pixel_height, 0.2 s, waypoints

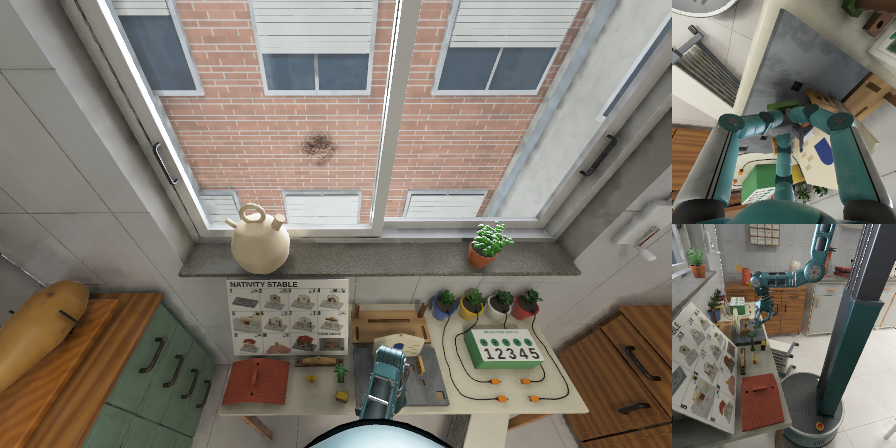R 158 905 226, 12 94 31, 4 -32 95, 15, tips 0 -10 149, 15 8 150, -17 10 152. Base. Head 25 43. Camera 999, 0 68 73, 100 0 0

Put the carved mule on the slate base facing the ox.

R395383093494472491485t498507497i470497482m539481467 B500500500
